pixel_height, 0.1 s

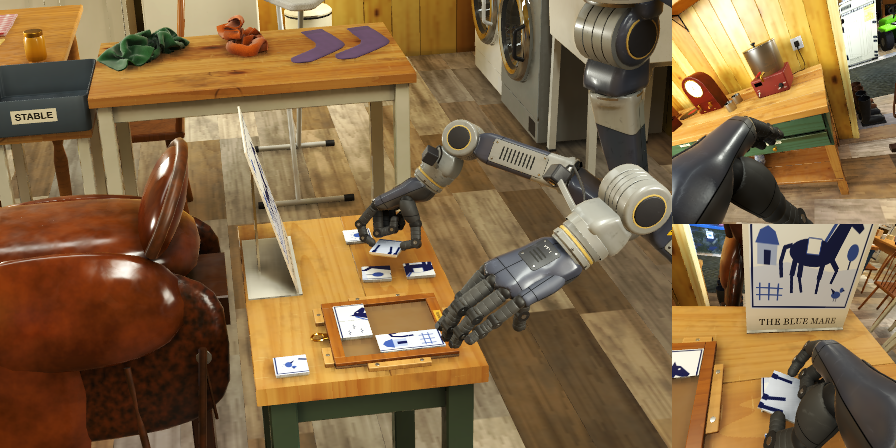R 54 879 1785, -15 90 -41, -93 2 38, 29, tips 17 18 107, 16 78 108, 7 44 64, -10 42 57, -22 41 52. L 152 696 1199, -38 92 13, 83 28 48, 96, tips 15 12 123, 21 -106 124, 4 -106 125, -13 -107 122, -28 -104 102. Base. Camera 931, -2 42 91, 100 4 0

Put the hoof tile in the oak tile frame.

R392256052499519500485t500506498i501491498m500500499r500501499l500500500 L483323235500500500500 B500500500
